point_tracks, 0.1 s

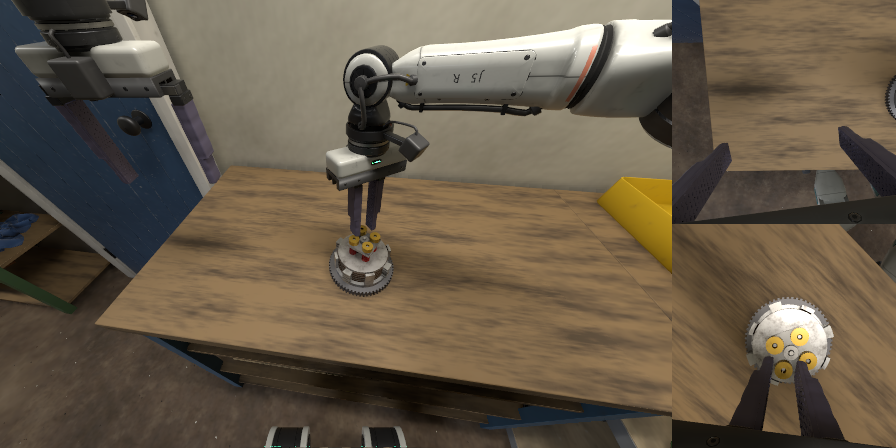R 56 3 460, 3 74 67, -89 33 -32, 26. L -270 -82 363, 0 70 72, 100 0 0, 128. Base. Head 0 46. Camera 455, 0 -70 -72
0: (365.5, 172.5, 0.380)
1: (371.6, 220.9, 0.468)
2: (352.4, 228.3, 0.453)
10: (117.1, 89.4, 0.277)
11: (214.4, 172.6, 0.363)
12: (123.1, 172.7, 0.363)
base: (0.000, 0.000, 0.000)
head: (-0.001, 0.799)

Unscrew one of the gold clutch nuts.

0: (367.4, 172.6, 0.379)
1: (372.9, 224.8, 0.460)
2: (350.4, 224.1, 0.461)
10: (117.5, 89.4, 0.278)
11: (214.6, 172.5, 0.364)
12: (123.4, 172.6, 0.364)
head: (-0.001, 0.796)
